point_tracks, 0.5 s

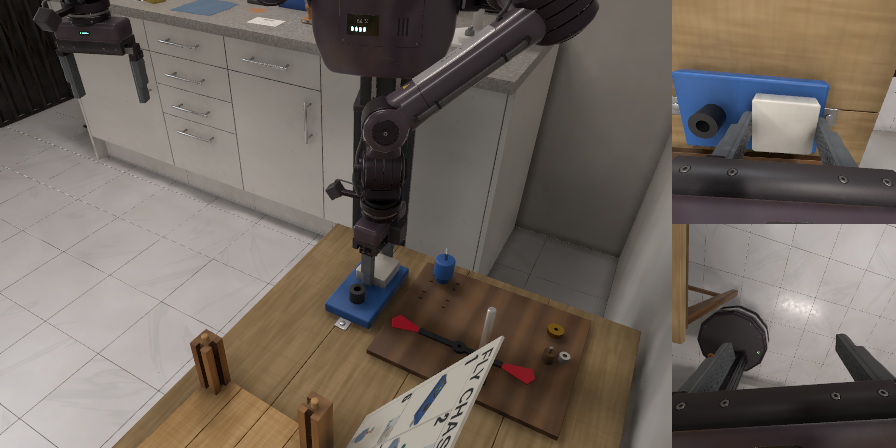R -384 -225 897, 1 80 60, -98 -10 15, 110. L 77 78 968, 1 80 60, 52 -52 68, 64. Base. Camera 1480, -1 -80 -60
0: (89.3, 18.6, 0.825)
1: (145.0, 93.8, 0.888)
2: (75.1, 88.8, 0.907)
10: (379.4, 212.4, 0.896)
11: (387.3, 252.6, 0.997)
12: (365.8, 278.8, 0.940)
base: (0.000, 0.000, 0.000)

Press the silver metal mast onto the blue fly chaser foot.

0: (89.4, 18.7, 0.826)
1: (145.1, 93.8, 0.888)
2: (75.2, 88.8, 0.908)
10: (380.1, 203.5, 0.885)
11: (389.4, 243.4, 0.989)
12: (364.8, 273.0, 0.924)
